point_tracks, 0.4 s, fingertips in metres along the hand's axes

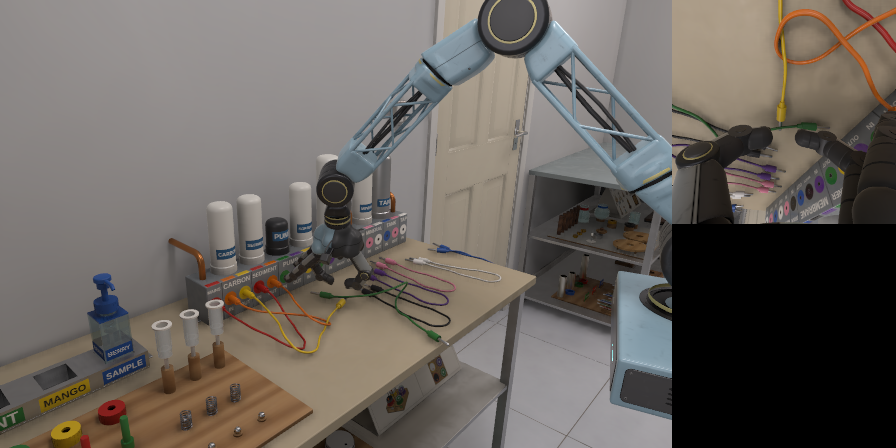R 8 147 1258, 3 85 52, -93 -16 32, 26, tips 0 -26 158, 30 123 159, 0 24 160, -30 125 157. Base. Camera 1415, 0 -95 -33
0: (337.2, 242.4, 1.195)
1: (347.3, 285.1, 1.250)
2: (329.5, 281.3, 1.265)
3 thumb: (0.000, -0.026, 0.158)
4 index: (0.030, 0.123, 0.159)
5 middle: (0.000, 0.024, 0.160)
6 ring: (-0.030, 0.125, 0.157)
base: (0.000, 0.000, 0.000)

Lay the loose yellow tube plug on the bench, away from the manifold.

0: (337.4, 265.2, 1.213)
1: (346.3, 306.0, 1.270)
2: (330.6, 302.6, 1.282)
3 thumb: (0.000, -0.022, 0.158)
4 index: (0.030, 0.125, 0.156)
5 middle: (0.000, 0.021, 0.160)
